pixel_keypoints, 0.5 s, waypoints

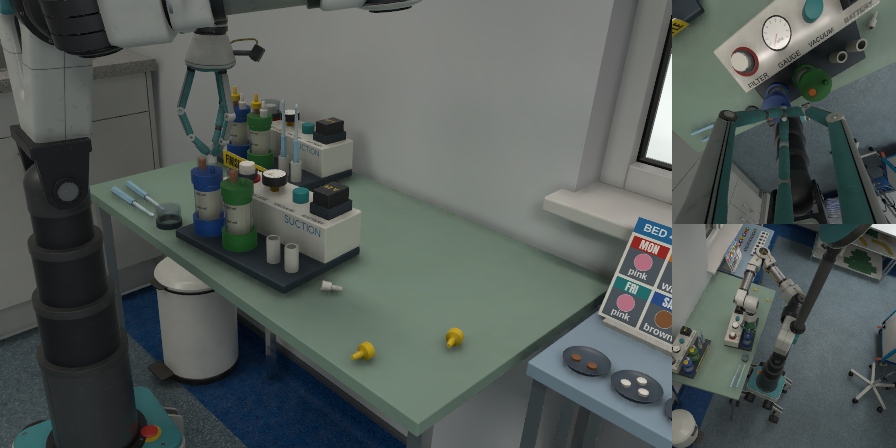R -223 -136 1190, -6 91 40, -23 38 -89, 5, tips 0 -9 199, 7 5 200, -8 5 199. Base. Camera 1394, 3 -90 -44

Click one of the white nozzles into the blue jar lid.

R393295529382392507378393510t500511496i485490494m514492494 B500501500
